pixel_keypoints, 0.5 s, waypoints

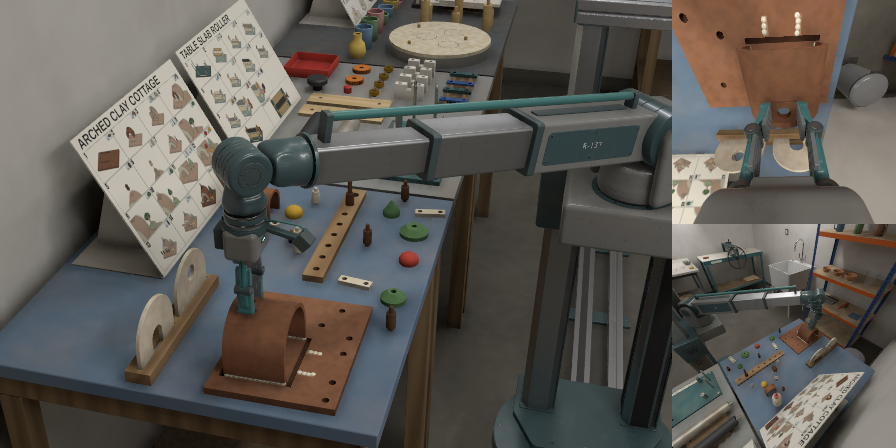R -133 114 1404, 1 86 51, -25 49 -83, 31. Base. Camera 942, 0 -86 -51

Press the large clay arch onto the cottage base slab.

R411516503418609493413619512
